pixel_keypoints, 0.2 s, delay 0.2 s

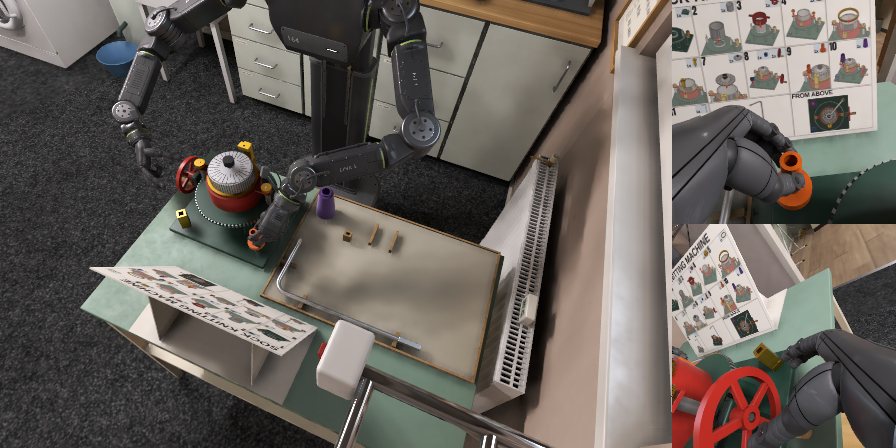R -469 -148 1126, 90 42 13, -38 89 -24, 78, tips 12 -6 104, 20 84 105, 6 85 105, -8 34 55, -18 33 50. L -206 26 1015, -59 37 72, 14 -83 54, 13, tips 14 -26 105, 20 -51 105, 5 -52 105, -8 -36 47, -18 -35 43. Base. Camera 981, 4 -55 -83

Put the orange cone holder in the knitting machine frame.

R293392500t501499500i500500500r500499499l500500500 L442490507419512501417521508t500487496i499508498m501505498r500501501l500500500 B500500500
